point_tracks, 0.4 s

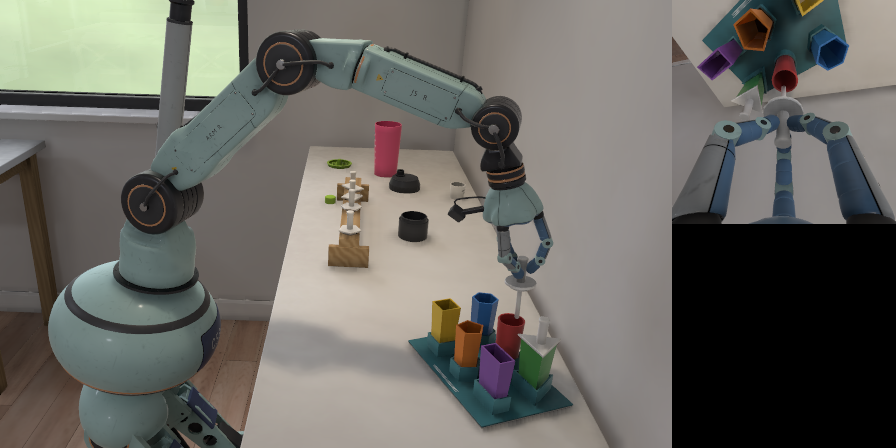R 314 73 1084, 25 92 30, 65 -39 66, 10, tips 0 -14 145, 11 6 144, -10 6 144. Base. Camera 673, 3 -93 -38
0: (509.7, 199.8, 1.048)
1: (517.5, 270.2, 1.074)
2: (525.5, 262.6, 1.093)
3: (0.000, -0.014, 0.145)
4: (0.011, 0.006, 0.144)
5: (-0.010, 0.006, 0.144)
base: (0.000, 0.000, 0.000)

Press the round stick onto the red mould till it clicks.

0: (510.0, 220.8, 1.060)
1: (514.5, 288.7, 1.092)
2: (520.0, 283.6, 1.105)
3: (0.000, -0.002, 0.138)
4: (-0.004, -0.004, 0.134)
5: (0.003, -0.002, 0.136)
